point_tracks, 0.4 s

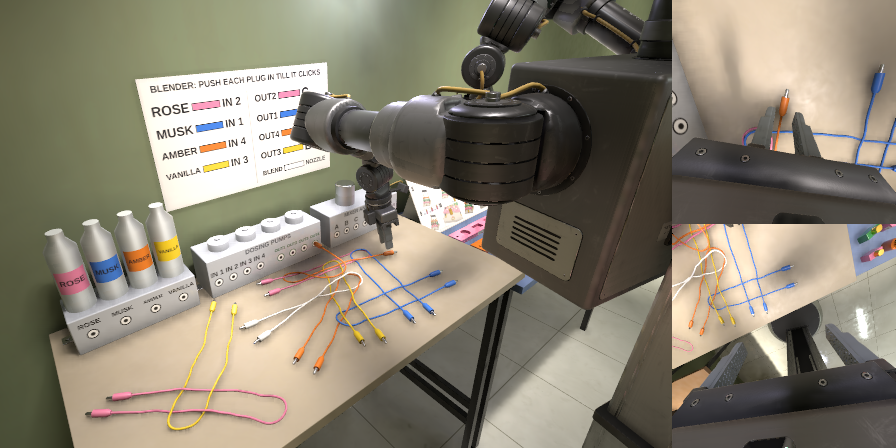R 269 -97 794, 2 89 45, 90 -21 38, 110. L 140 49 1098, 20 84 50, 33 42 -85, 26. Camera 590, -2 -89 -45
0: (475.8, 115.0, 0.740)
1: (442.0, 180.8, 0.769)
2: (491.4, 170.0, 0.819)
10: (378.8, 203.3, 1.038)
11: (388.7, 244.3, 1.078)
12: (381.6, 236.9, 1.117)

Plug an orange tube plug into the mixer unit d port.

0: (475.7, 115.0, 0.741)
1: (441.9, 180.7, 0.770)
2: (491.2, 169.9, 0.820)
10: (381.0, 214.3, 1.055)
11: (390.5, 254.2, 1.096)
12: (383.4, 246.5, 1.134)
